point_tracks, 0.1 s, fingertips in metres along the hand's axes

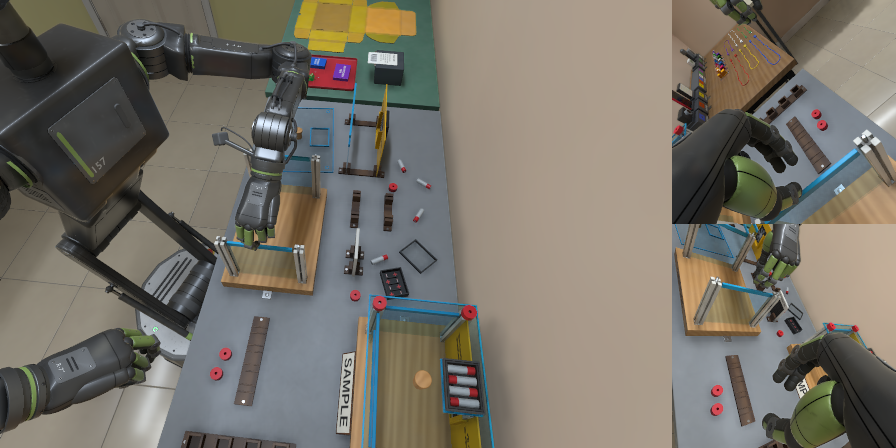R -311 213 545, 4 50 87, 74 -59 31, 32, tips 16 23 124, 24 71 126, 6 70 125, -10 40 66, -21 39 60. L -171 24 762, -7 60 80, 25 -76 60, 16, tips 15 -31 125, 24 -62 125, 6 -63 126, -10 -40 66, -22 -40 59. Base. Camera 892, 3 -55 -83
0: (78.1, 347.6, 0.441)
1: (113.9, 375.8, 0.537)
2: (145.5, 351.2, 0.553)
3 thumb: (0.016, 0.023, 0.124)
4 index: (0.024, 0.071, 0.126)
5 middle: (0.006, 0.070, 0.125)
6 ring: (-0.010, 0.040, 0.066)
7 little: (-0.021, 0.039, 0.060)
10: (247.0, 196.8, 0.666)
11: (257.5, 227.8, 0.772)
12: (251.0, 241.0, 0.751)
13 thumb: (0.015, -0.031, 0.125)
14 index: (0.024, -0.062, 0.125)
15 middle: (0.006, -0.063, 0.126)
16 ring: (-0.010, -0.040, 0.066)
17 little: (-0.022, -0.040, 0.059)
base: (0.000, 0.000, 0.000)

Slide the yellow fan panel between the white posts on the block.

0: (77.8, 347.9, 0.441)
1: (113.6, 376.1, 0.537)
2: (145.3, 351.4, 0.553)
5 middle: (0.006, 0.071, 0.125)
10: (246.8, 197.0, 0.666)
11: (257.3, 227.9, 0.772)
12: (250.8, 241.1, 0.751)
15 middle: (0.006, -0.062, 0.126)
base: (0.000, 0.000, 0.020)
